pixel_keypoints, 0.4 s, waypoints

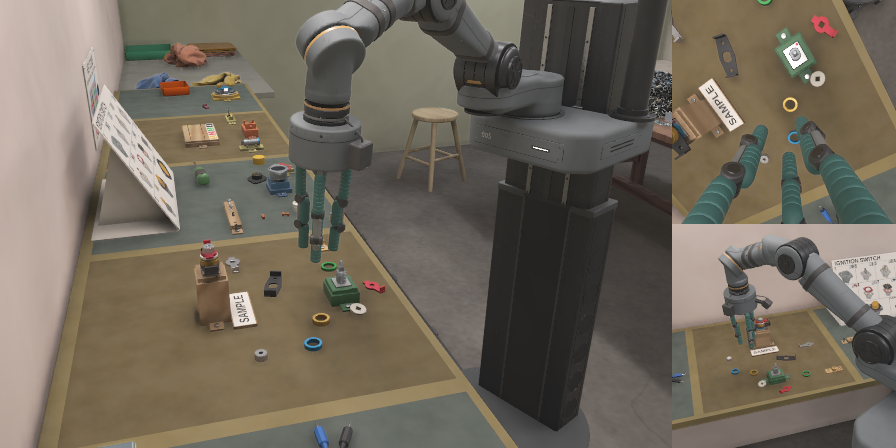R -28 31 974, -7 89 45, 90 -14 41, 38. Base. Camera 562, 0 -92 -40

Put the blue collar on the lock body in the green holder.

R475514479458630473492617475 B500500500
